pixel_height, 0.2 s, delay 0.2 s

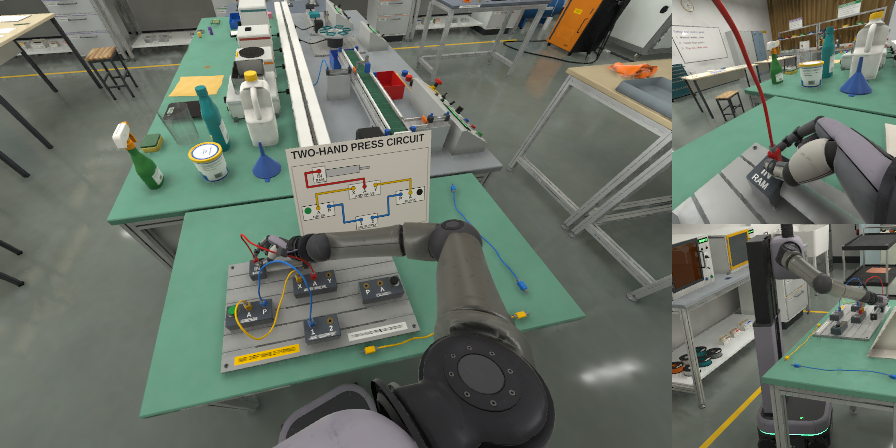R -215 606 351, -73 58 -37, -45 1 89, 8, tips 16 26 104, 13 56 105, 6 38 53, -9 36 47. Base. Camera 669, 0 79 62, 100 0 0

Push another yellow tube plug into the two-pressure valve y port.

R264252080500500500519t497486500i499511500m499499508r500498506 B500500500
